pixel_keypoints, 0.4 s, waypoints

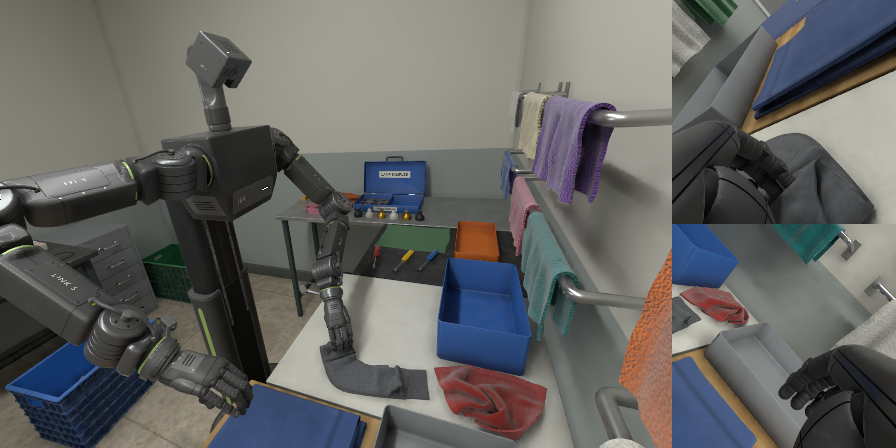R -179 292 513, 34 88 32, 93 -27 -24, 60, tips 12 3 104, 17 76 105, 3 76 105, -11 77 102, -24 77 91. L -2 324 840, 12 96 24, -16 -22 96, 31, tips 12 -18 104, 17 -62 106, 4 -61 105, -11 -61 102, -23 -63 92. Base. Camera 1447, -9 -92 -38

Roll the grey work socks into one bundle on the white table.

R357679500373765499412756501t500500500i500500500m500500500r500500500l500500500 L491600512496658488498668496t501500500i500501500m499500500r500500500l500500499 B500500500
